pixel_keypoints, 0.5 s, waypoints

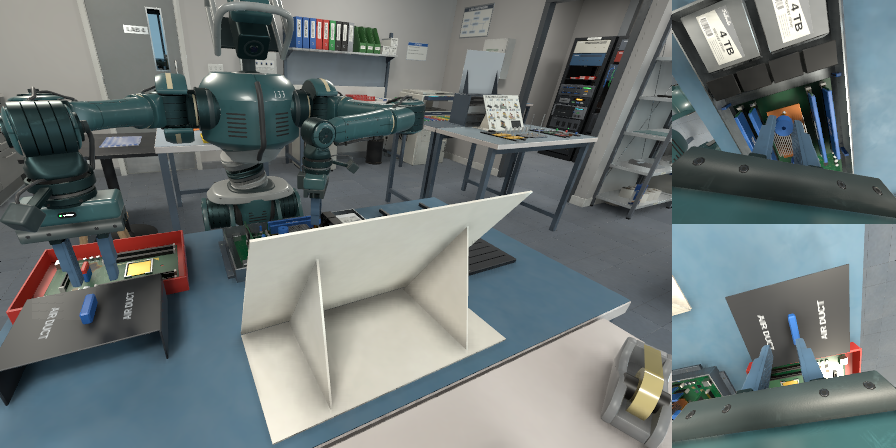R -357 73 471, -5 89 45, -90 15 -40, 33. L -50 -17 804, -5 89 45, -8 44 -89, 23. Base. Camera 419, 5 -89 -44

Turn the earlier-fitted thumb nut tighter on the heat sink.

R220489490270594490226606488 L480420500478493504480484496 B500500500
